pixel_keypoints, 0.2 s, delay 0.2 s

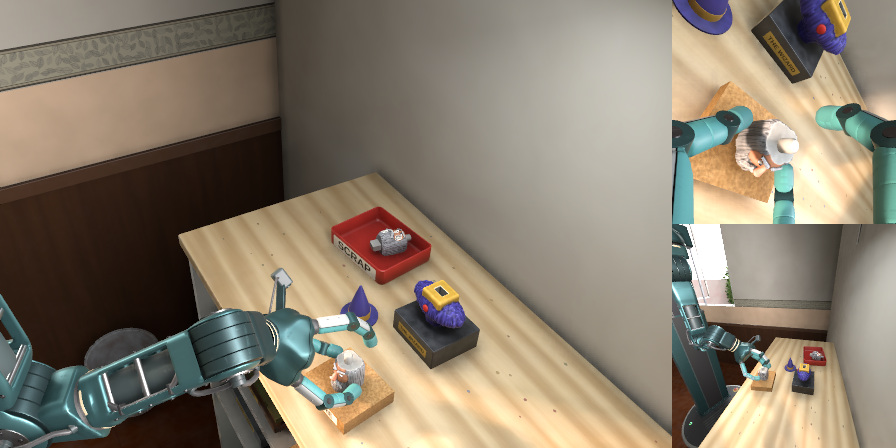R 20 187 864, 77 29 57, 56 14 -82, 61, tips 0 -39 152, 34 20 152, -34 20 152. Camera 752, 1 -79 -62

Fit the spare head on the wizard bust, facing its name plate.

R442680502500692494527715510t500510500i492495500m509495500
